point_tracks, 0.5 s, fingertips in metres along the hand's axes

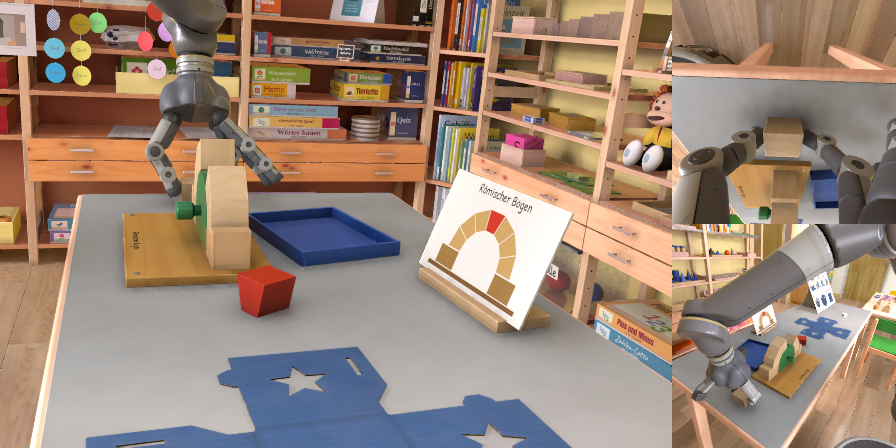R -227 -65 1148, 1 100 -2, 96 -1 28, 43, tips 0 -35 176, 30 124 157, 0 31 179, -30 125 156. Base. Camera 1041, 7 -96 -28
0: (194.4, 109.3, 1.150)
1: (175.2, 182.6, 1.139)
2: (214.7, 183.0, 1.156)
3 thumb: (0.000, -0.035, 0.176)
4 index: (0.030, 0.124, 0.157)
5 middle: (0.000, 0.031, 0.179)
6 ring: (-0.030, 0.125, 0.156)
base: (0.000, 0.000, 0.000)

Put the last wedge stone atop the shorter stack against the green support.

0: (195.5, 101.6, 1.139)
1: (182.2, 175.7, 1.130)
2: (210.0, 176.0, 1.143)
3 thumb: (0.000, -0.012, 0.168)
4 index: (0.030, 0.115, 0.164)
5 middle: (0.000, -0.004, 0.164)
6 ring: (-0.030, 0.116, 0.164)
